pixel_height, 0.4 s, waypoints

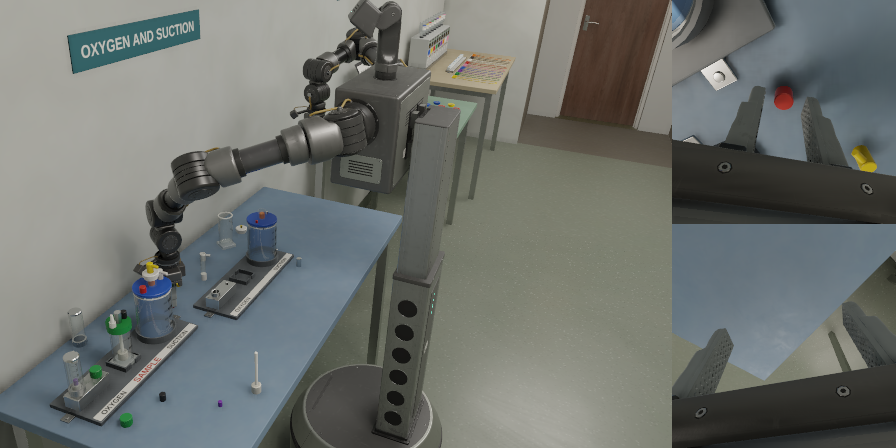R -35 769 2100, 0 100 0, -50 0 87, 98. L -429 1024 1454, 0 100 0, -49 0 87, 34. Base. Camera 1052, 3 46 89, 100 -6 0

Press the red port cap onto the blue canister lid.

R314147283500500500500 L170302016500500500500 B500500500
